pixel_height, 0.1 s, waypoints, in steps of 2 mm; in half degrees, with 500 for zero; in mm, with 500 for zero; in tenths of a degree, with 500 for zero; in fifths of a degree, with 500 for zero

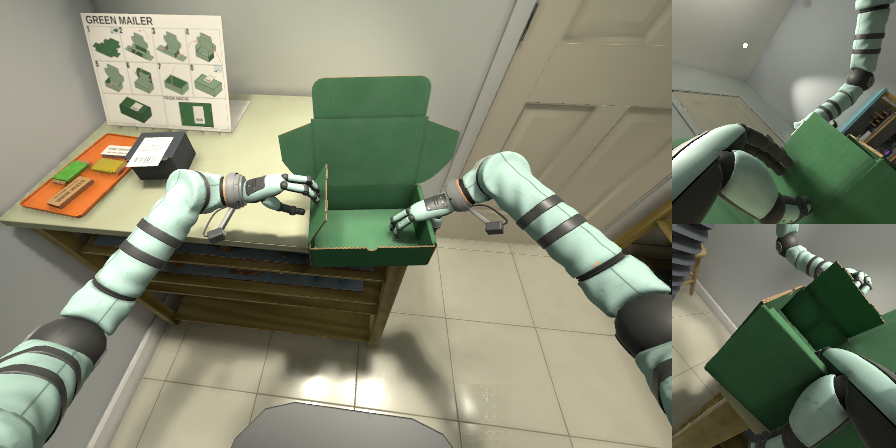R 157 499 358, -14 99 2, -99 -14 2, 58, tips 12 4 104, 18 75 105, 4 74 105. L -62 393 354, 75 65 8, -65 76 -6, 34, tips 13 -16 104, 17 -61 105, 4 -63 105. Base. Head 7 43. Camera 1329, -1 79 61, 100 2 0

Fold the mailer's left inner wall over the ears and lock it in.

R410236408499500497501t500500500i499499500m499502503 L313210457498507516502t500500500i500497500m500500500 B500499500
